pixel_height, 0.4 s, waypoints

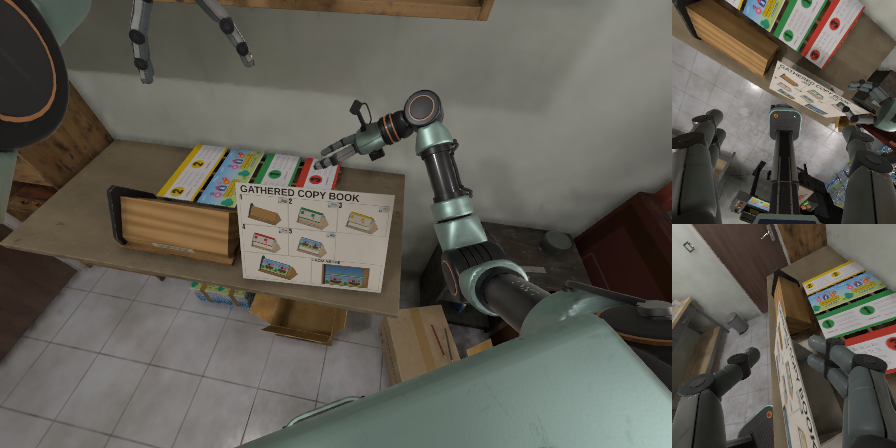R -26 416 510, -85 52 4, 26 35 90, 52, tips 0 -35 145, 12 34 147, -12 34 147. L -213 182 452, 0 100 0, 95 0 31, 126, tips 0 75 145, 12 -74 147, -12 -74 147. Base. Camera 771, 0 79 61, 100 0 0

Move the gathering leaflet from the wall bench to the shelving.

R313172303483481501501t500500500i500500499m500500499 L197062589500500500500 B500500500
